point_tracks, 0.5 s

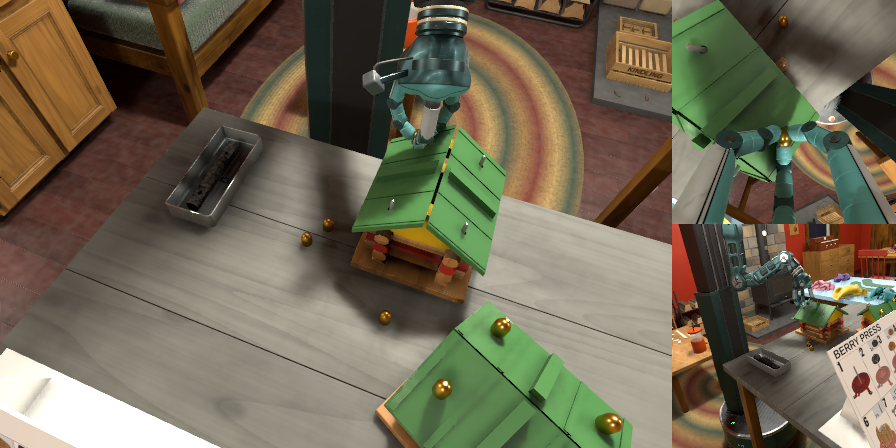R 125 -133 633, -1 58 81, 7 -81 58, 10, tips 0 -12 150, 12 7 151, -12 7 150. Base. Camera 590, 2 -57 -82
0: (434.3, 62.8, 0.535)
1: (418.6, 141.0, 0.624)
2: (417.7, 127.3, 0.642)
3: (0.000, -0.012, 0.150)
4: (0.012, 0.007, 0.151)
5: (-0.012, 0.007, 0.150)
base: (0.000, 0.000, 0.000)

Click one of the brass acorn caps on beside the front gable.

0: (435.1, 61.8, 0.531)
1: (419.1, 148.4, 0.611)
2: (417.3, 117.6, 0.648)
3: (0.000, 0.023, 0.122)
4: (-0.031, -0.018, 0.105)
5: (0.030, -0.017, 0.106)
